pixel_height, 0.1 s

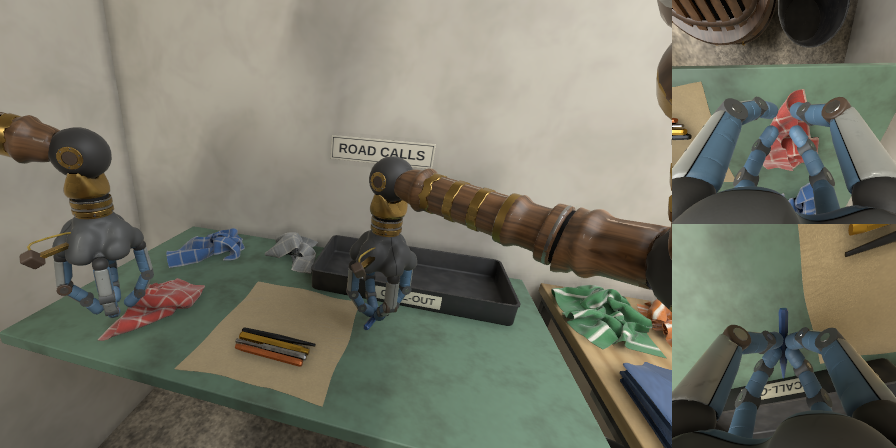R 111 420 595, 0 100 0, -24 0 97, 10, tips 0 -16 176, 14 2 176, 2 14 176, -15 -3 176. L -405 396 544, 0 100 0, -87 0 -50, 31, tips 0 25 179, 25 0 179, 0 -25 179, -25 0 179. Base. Camera 485, 2 36 93, 100 -6 0

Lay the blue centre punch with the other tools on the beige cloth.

R374308065500502500490t500502499i494498496m498494496r507503496 L113300089500500500501t500500500i500500500m500500500r500500500 B500500500
